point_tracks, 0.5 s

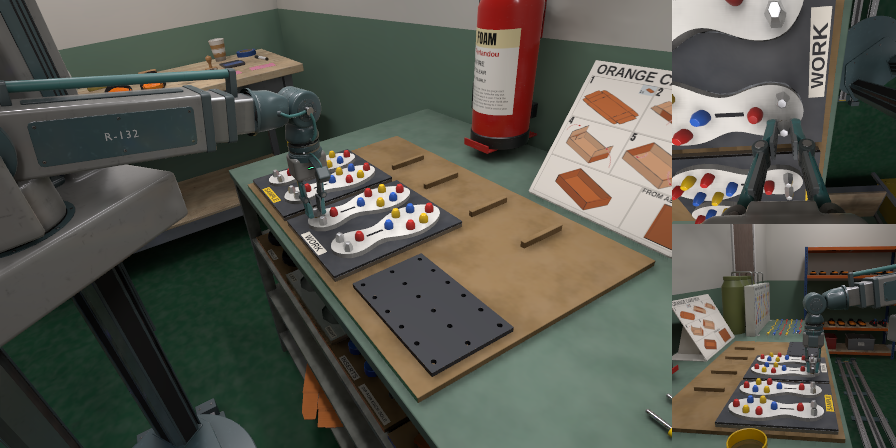R -46 -34 933, 12 84 53, -90 33 -30, 15. Base. Camera 525, -12 -83 -54
0: (305.4, 157.6, 0.869)
1: (321.4, 205.0, 0.938)
2: (306.8, 210.1, 0.928)
base: (0.000, 0.000, 0.000)

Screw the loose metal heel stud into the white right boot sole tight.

0: (305.7, 158.0, 0.869)
1: (318.6, 207.7, 0.932)
2: (309.8, 208.2, 0.935)
